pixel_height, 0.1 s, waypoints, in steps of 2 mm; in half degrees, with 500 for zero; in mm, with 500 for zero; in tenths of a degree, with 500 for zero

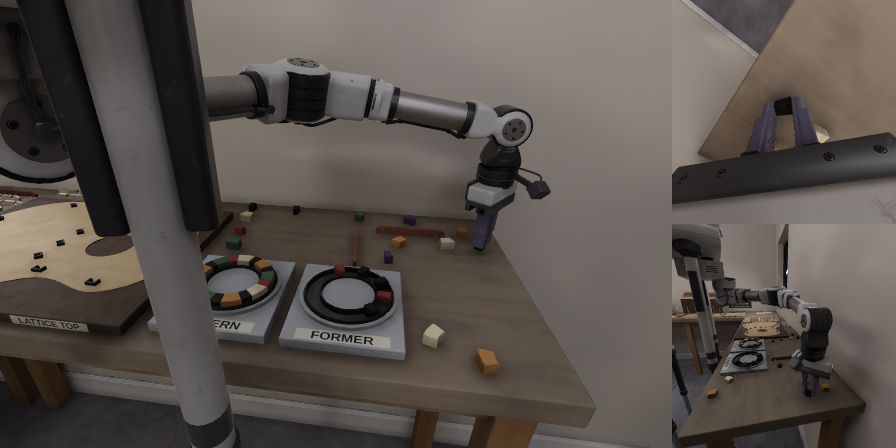R 303 327 620, 1 100 0, -73 1 -69, 19. Base. Camera 1220, 1 44 90, 100 -2 0

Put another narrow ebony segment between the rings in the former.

R481232454500499500481 B500500500
